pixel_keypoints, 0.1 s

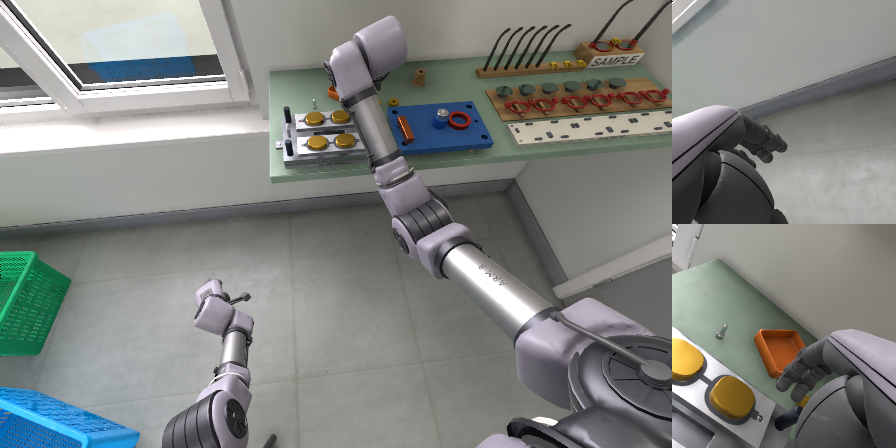R 54 -288 702, 3 48 88, -11 -87 48, 63, tips 15 8 124, 24 86 125, 5 86 125, -11 40 66, -27 37 59. L -347 235 907, 0 49 87, 62 68 -38, 96, tips 15 12 123, 26 -105 124, 5 -106 125, -16 -106 122, -40 -102 103. Base. Camera 1384, 0 -49 -87

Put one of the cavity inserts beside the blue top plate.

R501255523505340524501309517t500501500i500499500m500499500r500500500l500500501 L375593500 B500500500
